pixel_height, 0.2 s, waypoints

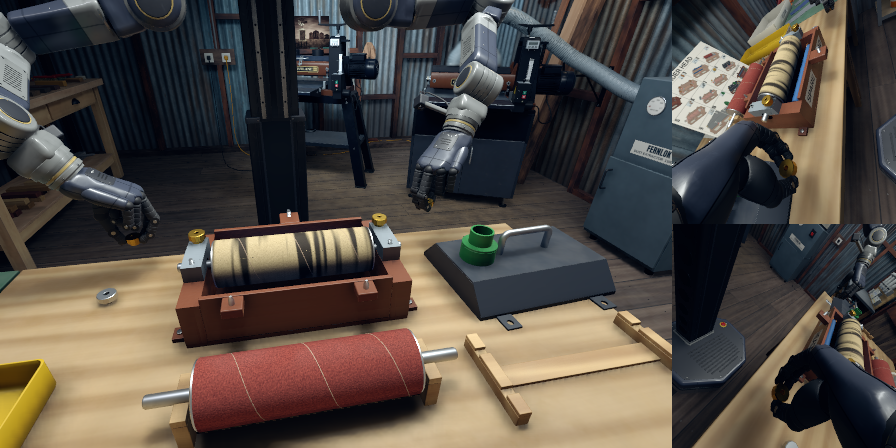R -366 324 542, 0 100 0, 93 0 36, 18, tips 15 31 124, 24 64 125, 7 64 125, -10 43 56, -22 42 51. L 183 299 635, 0 100 0, 66 0 75, 18, tips 17 -30 124, 23 -64 125, 6 -62 125, -10 -43 56, -22 -42 51. Base. Camera 397, 0 48 88, 100 0 0

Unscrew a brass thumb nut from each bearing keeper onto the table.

R134247045500521500485t502515495i499491497m499494498r500500500l501500500 L427210074500530500485t500484495i499508498m499507498r500501500l500500500 B500500500
